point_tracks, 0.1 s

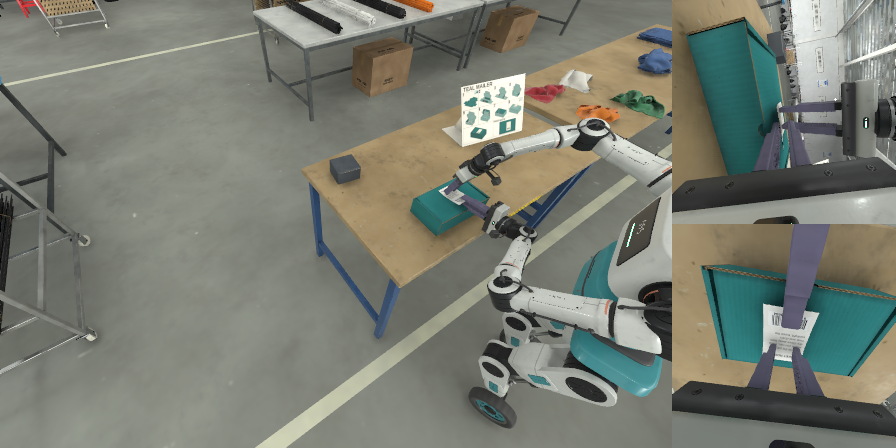R 491 -147 1198, -17 36 92, -85 41 -32, 30. L 531 -99 1154, -53 -56 64, -8 -71 -70, 14. Base. Camera 1721, -1 -63 -78
0: (466.7, 174.0, 1.088)
1: (453.9, 186.4, 1.206)
2: (445.5, 190.8, 1.190)
10: (489.3, 214.9, 1.078)
11: (464.8, 195.8, 1.142)
12: (462.8, 202.2, 1.166)
base: (0.000, 0.000, 0.000)

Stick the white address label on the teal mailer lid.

0: (466.3, 174.7, 1.092)
1: (453.6, 187.1, 1.210)
2: (445.3, 191.4, 1.194)
10: (491.9, 217.1, 1.072)
11: (467.1, 197.8, 1.137)
12: (465.1, 204.1, 1.160)
